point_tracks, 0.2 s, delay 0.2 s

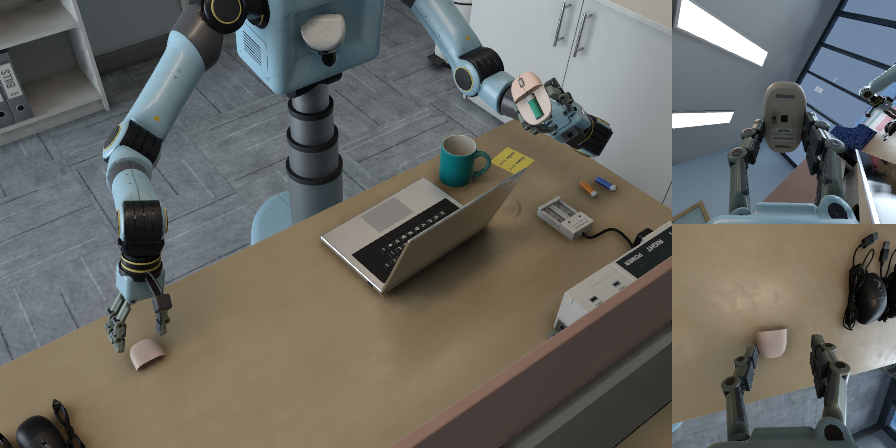R -345 196 1170, -16 87 47, -79 18 -59, 67. L 357 -217 1193, -69 -17 -70, -68 49 55, 49. Camera 1022, -2 -71 -70
0: (139.6, 277.8, 1.114)
1: (161.5, 327.9, 1.196)
2: (114.0, 341.7, 1.145)
10: (565.2, 120.6, 1.277)
11: (518.7, 112.9, 1.212)
12: (551.4, 90.1, 1.174)

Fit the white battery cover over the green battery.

0: (138.2, 284.5, 1.128)
1: (157.8, 334.0, 1.210)
2: (110.3, 346.1, 1.159)
10: (565.2, 120.8, 1.277)
11: (520.0, 112.2, 1.210)
12: (550.4, 91.1, 1.175)
